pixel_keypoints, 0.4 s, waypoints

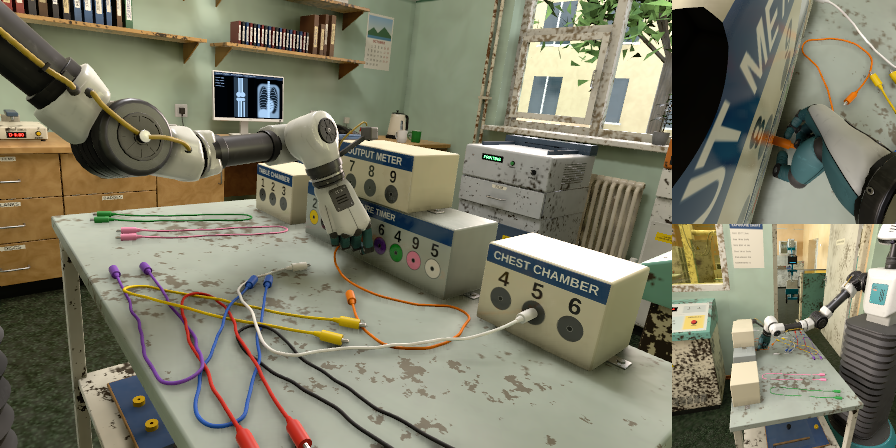R 37 37 877, 8 65 76, 45 65 -61, 11, tips 16 29 107, 18 64 107, 7 44 66, -10 42 57, -22 41 52. Base. Camera 1109, 8 -96 -27

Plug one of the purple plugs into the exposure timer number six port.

R515464499515522497522535501t502500500i499502500m500499508r500499505l500498508 B500499500
